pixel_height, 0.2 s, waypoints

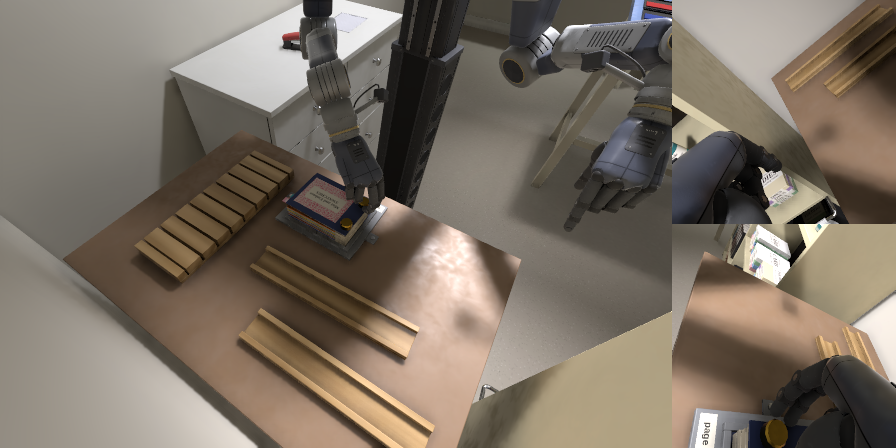R 64 501 453, 1 100 -4, 51 -4 -86, 27, tips 15 26 125, 24 67 125, 6 68 125, -10 41 60, -22 40 56. L 393 382 340, 0 100 0, 55 0 84, 63, tips 15 7 124, 15 -99 126, 6 -44 74, -10 -40 66, -21 -39 59. Base. Camera 571, 1 79 61, 100 -1 0

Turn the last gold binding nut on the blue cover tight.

R363199069500450500501t500500500i500501500m500500500r500499503l500500502 L576202190500500500501t500500500i500499500m500500500r500499500l500500500 B500500500
